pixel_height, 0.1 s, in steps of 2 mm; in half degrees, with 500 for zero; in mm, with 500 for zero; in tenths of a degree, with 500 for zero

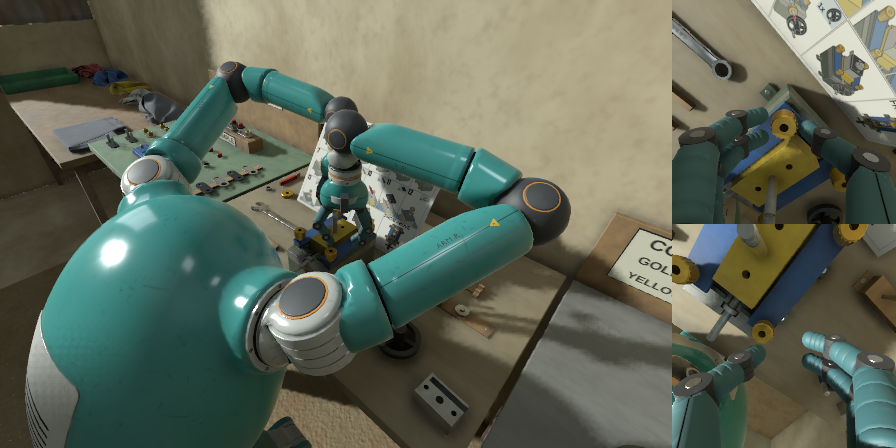R 22 455 542, 0 100 0, 100 0 -1, 33, tips 0 -26 145, 12 25 146, -12 24 146. L 16 487 715, 0 100 0, 100 0 0, 28, tips 0 23 146, 12 -23 147, -12 -22 146. Base. Camera 1453, 1 61 79, 100 -2 0

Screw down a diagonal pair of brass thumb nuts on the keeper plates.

R340239499500454500499t500500500i500500500m500500500 L338205483500446500499t500500500i500501500m500500500 B500500500
